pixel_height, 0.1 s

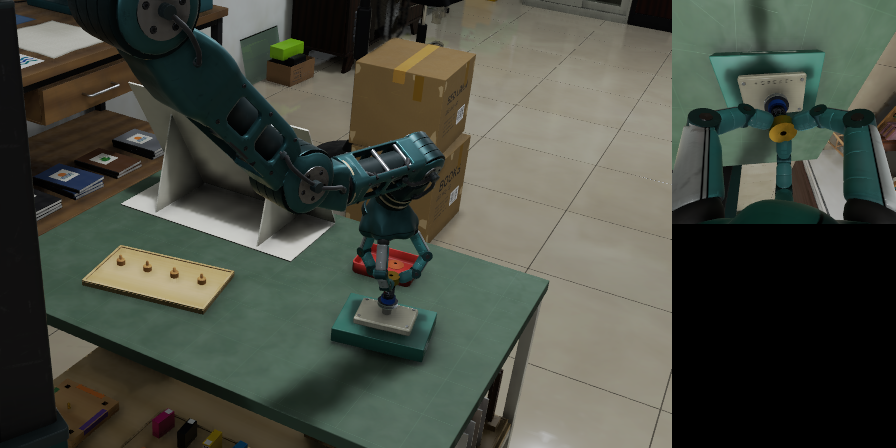R 152 768 1224, 14 98 -16, 66 -21 -72, 24, tips 0 -22 135, 16 9 135, -17 10 136. Base. Camera 871, 4 47 88, 100 -7 0

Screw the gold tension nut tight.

R390284104500560499485t500506497i493496495m508494494 B500500500
